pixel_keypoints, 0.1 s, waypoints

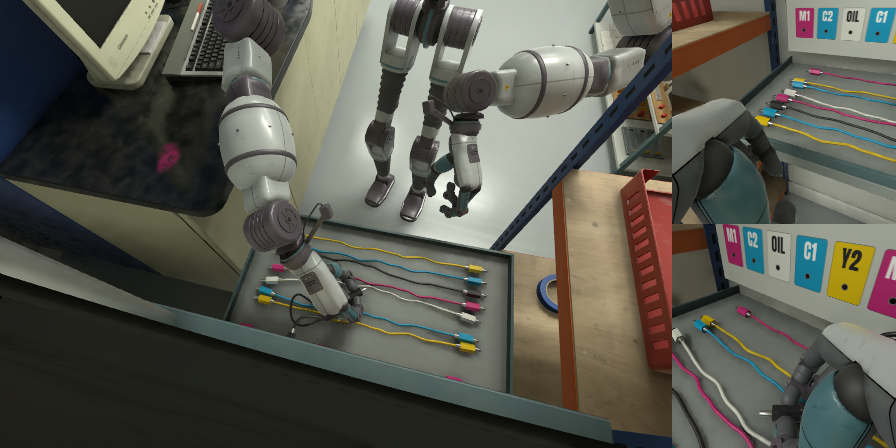R 44 160 730, 54 28 79, 21 87 -45, 2, tips 24 40 133, 28 71 135, 9 55 79. L 240 -49 793, -34 61 71, -45 -77 45, 17, tips 24 -32 133, 25 -84 135, 9 -55 93. Base. Camera 1539, -7 -46 -88

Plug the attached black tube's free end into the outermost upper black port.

R492597489522601488524612492t501510496i501491495m500500500 L629413501593457503604479499t500500500i500499500m500500500 B500500500
